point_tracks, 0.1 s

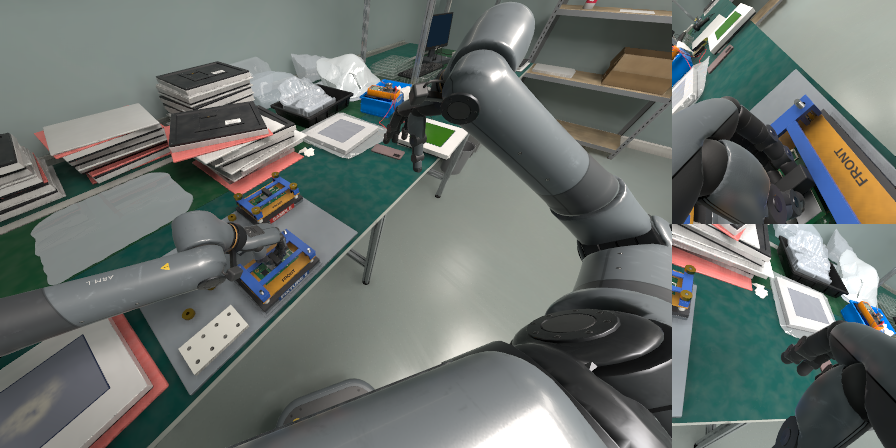R 147 -160 488, 0 66 75, -29 -72 63, 96, tips 17 -13 122, 29 106 123, 6 107 125, -18 107 121. L -164 88 596, 1 62 79, -69 57 -44, 10, tips 17 -32 123, 25 -59 124, 6 -58 125, -13 -40 59. Base. Camera 597, 0 -66 -75
0: (417.9, 88.4, 0.397)
1: (416.4, 164.4, 0.451)
2: (390.7, 136.8, 0.524)
3: (0.017, -0.013, 0.122)
4: (0.029, 0.106, 0.123)
5: (0.006, 0.107, 0.125)
6: (-0.018, 0.107, 0.121)
10: (261.6, 229.2, 0.502)
11: (268.8, 259.7, 0.590)
12: (278.0, 252.5, 0.603)
13: (0.017, -0.032, 0.123)
14: (0.025, -0.059, 0.124)
15: (0.006, -0.058, 0.125)
16: (-0.013, -0.040, 0.059)
base: (0.000, 0.000, 0.000)

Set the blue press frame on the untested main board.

0: (418.0, 88.5, 0.398)
1: (416.4, 164.5, 0.452)
2: (390.7, 136.9, 0.525)
10: (262.0, 230.1, 0.505)
11: (270.6, 259.1, 0.595)
12: (276.7, 254.4, 0.604)
13: (0.019, -0.055, 0.114)
14: (0.024, -0.048, 0.120)
15: (0.006, -0.047, 0.120)
